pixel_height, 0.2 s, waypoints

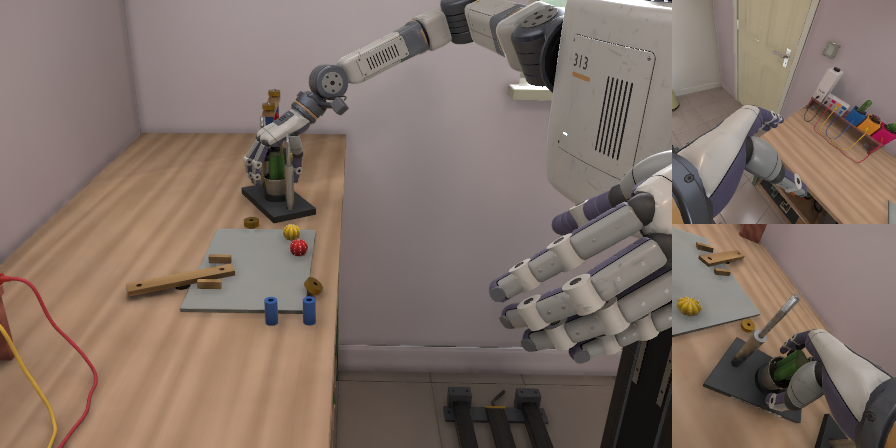R -124 455 1217, -11 99 -4, -90 -11 -42, 68, tips 15 5 124, 24 88 125, 6 88 126, -10 40 66, -21 40 59. L 134 188 360, -66 62 43, 54 -1 84, 96, tips 15 12 123, 21 -106 124, 4 -106 125, -13 -107 122, -28 -104 102. Base. Camera 513, 0 42 91, 100 0 0

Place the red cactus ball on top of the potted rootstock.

R274162089500500500501t500500500i500500500r500500500l500500499 L544254325 B500500500
